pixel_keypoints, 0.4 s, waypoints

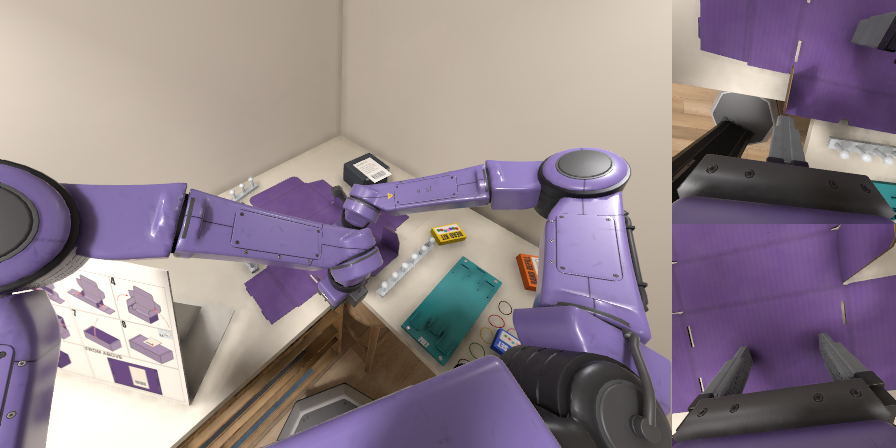R 17 45 709, -22 43 88, 74 -51 43, 93. L 8 164 544, -8 57 82, 74 -51 43, 0. Base. Head -18 50. Camera 591, 0 -64 -77

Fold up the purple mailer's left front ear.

R514499513489542512519508512 L505567515504594515494605510 B500500500 E500500
